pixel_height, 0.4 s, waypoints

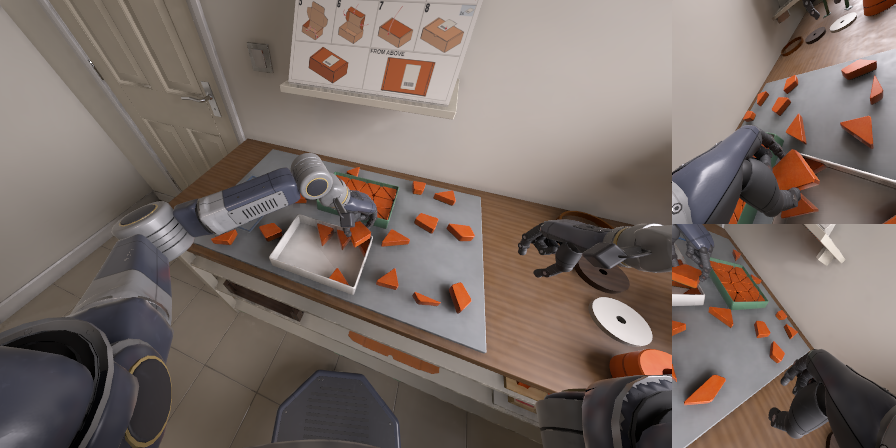R 406 405 240, 0 100 0, -9 0 100, 21, tips 15 21 124, 15 72 126, 6 44 74, -10 40 66, -22 39 59. L 62 476 381, 0 100 0, -90 0 -43, 28, tips 15 -17 124, 15 -74 125, 6 -45 63, -10 -43 56, -22 -42 51. Base. Head 5 50. Camera 577, 0 77 64, 100 0 0

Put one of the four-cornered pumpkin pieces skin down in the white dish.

R531260171500500500499t500500500i500501499m500499500r500500500l500500500 L310221099499450500485t500488498i501512498m500500500r500500500l500500500 B500500500
